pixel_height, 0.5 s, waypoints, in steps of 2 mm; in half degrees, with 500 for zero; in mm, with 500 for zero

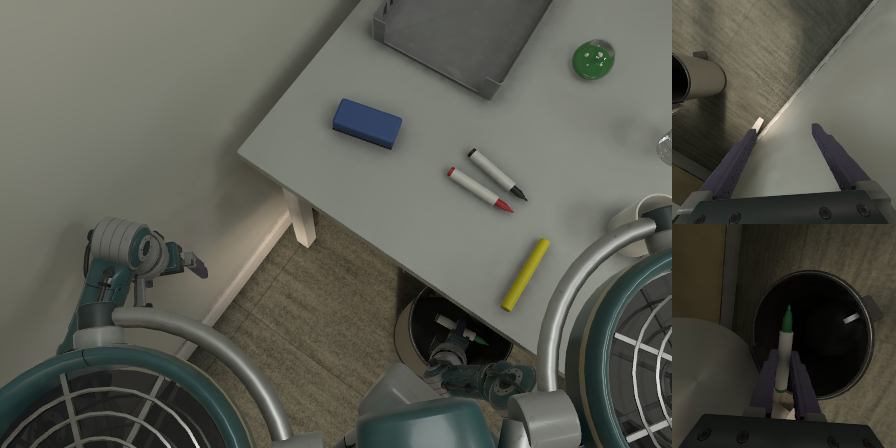R 265 1189 108, 33 82 46, -37 56 -74, 17. L -267 872 165, 0 100 0, -99 0 -17, 80. Camera 1605, 0 96 28, 100 0 0

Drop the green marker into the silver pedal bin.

R457328208500500500515 L174276367
